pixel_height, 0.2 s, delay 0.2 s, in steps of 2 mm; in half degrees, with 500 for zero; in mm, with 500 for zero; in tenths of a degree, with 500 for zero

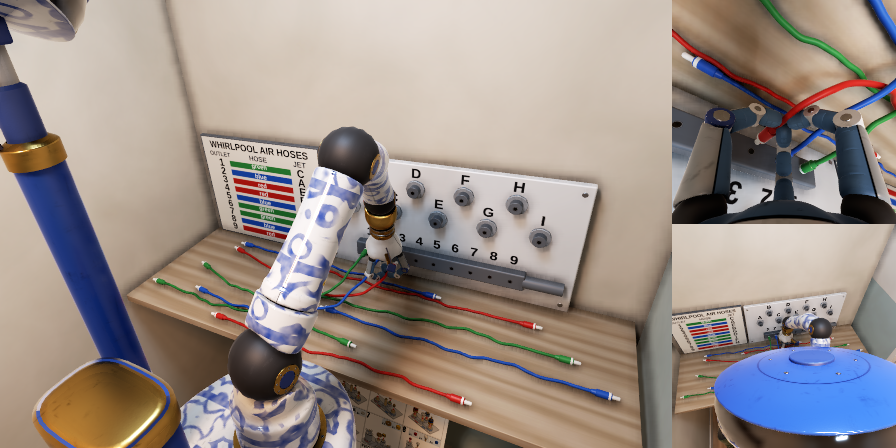R 79 710 939, 6 98 16, -91 -2 41, 7, tips 0 -11 133, 8 8 132, -10 5 134. Base. Camera 1655, -4 50 86, 100 7 0

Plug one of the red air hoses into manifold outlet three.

R386273474501499499493t500506497i496494496m508496494 B500500500
